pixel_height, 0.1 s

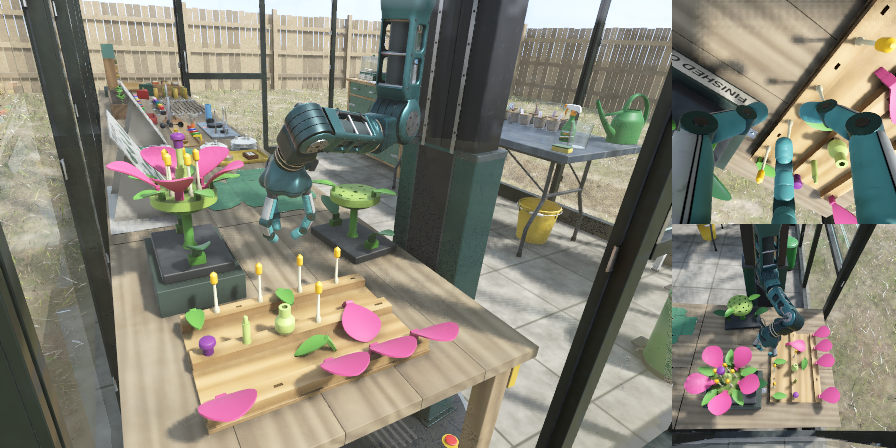R -94 356 745, -9 99 7, 51 11 -85, 35, tips 0 -26 152, 22 13 153, -23 13 152. Base. Camera 509, 2 41 91, 100 -4 0

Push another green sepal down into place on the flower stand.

R277242142502499504500t500500500i500500500m500500500 B500500500
